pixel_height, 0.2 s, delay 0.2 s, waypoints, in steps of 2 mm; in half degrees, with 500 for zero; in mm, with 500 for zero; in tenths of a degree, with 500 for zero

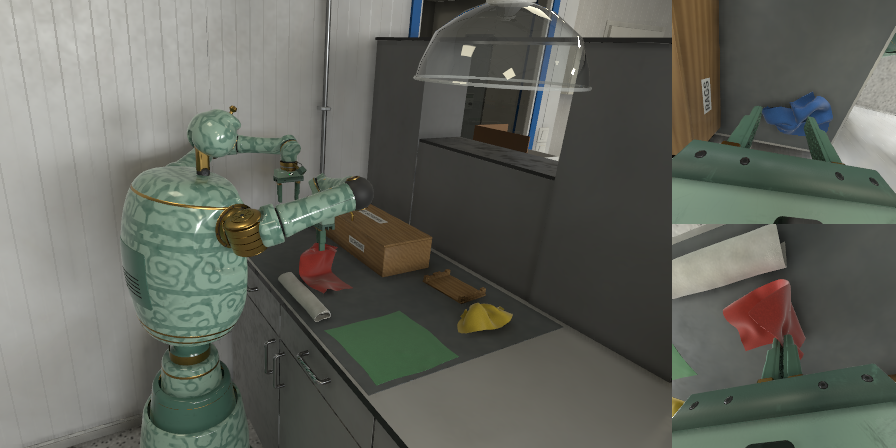R -21 630 1489, 3 100 -7, -48 8 87, 2. L -163 562 1808, 0 100 1, -87 1 -49, 60. Base. Camera 1644, 2 34 94, 100 -5 0

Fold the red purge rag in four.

R324252502500500500498 L287197541 B500500500
